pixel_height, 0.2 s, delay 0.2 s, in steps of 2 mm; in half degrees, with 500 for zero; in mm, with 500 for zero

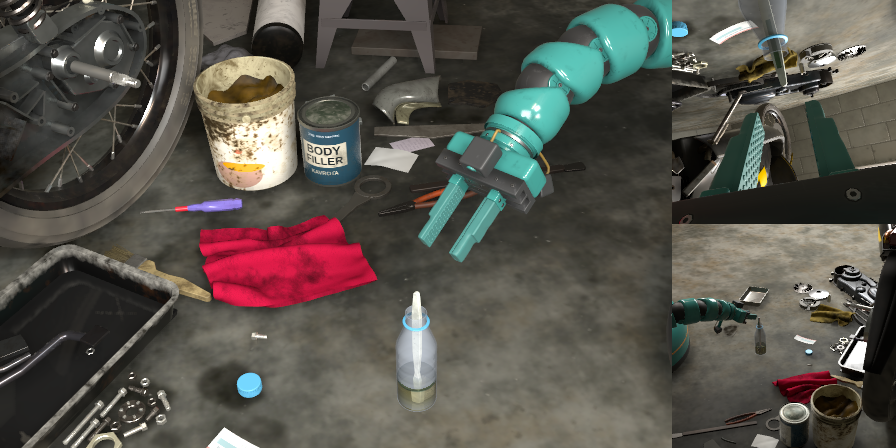R 81 608 717, -59 51 -63, 71 -5 -71, 34. Camera 826, -4 63 78, 100 7 0

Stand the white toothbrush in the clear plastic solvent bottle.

R464196130499499500500
